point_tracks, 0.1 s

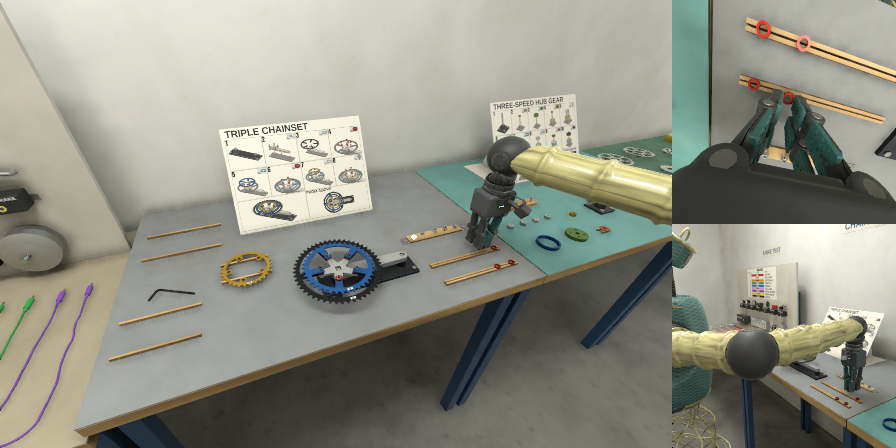R 381 37 781, 0 81 59, -94 20 -26, 14. Base. Camera 1384, 0 -81 -59
0: (492.0, 198.5, 0.710)
1: (483.1, 235.7, 0.785)
2: (472.6, 238.4, 0.776)
base: (0.000, 0.000, 0.000)

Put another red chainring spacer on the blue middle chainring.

0: (491.0, 186.1, 0.683)
1: (481.3, 226.0, 0.758)
2: (471.9, 228.3, 0.750)
